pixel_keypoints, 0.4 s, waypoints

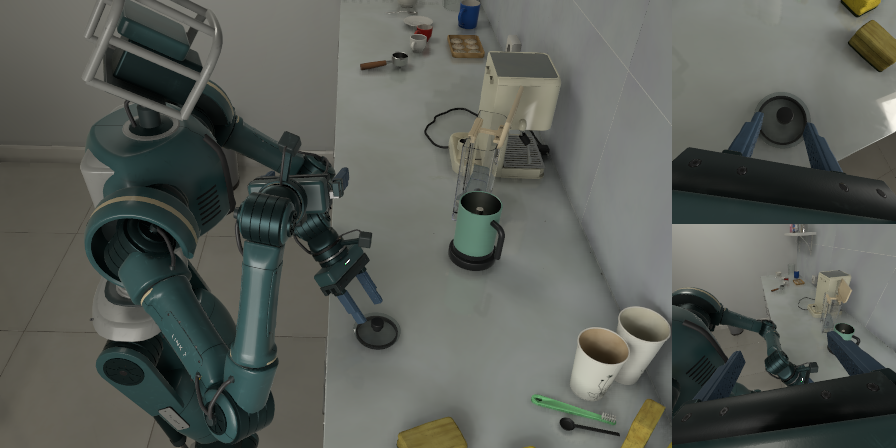R -46 -74 1020, 20 -33 92, 97 -3 -23, 110. L 63 167 1286, 53 82 20, -54 52 -66, 54. Base. Camera 986, 1 -79 -62

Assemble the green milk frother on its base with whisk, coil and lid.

L509572505536652516544636495
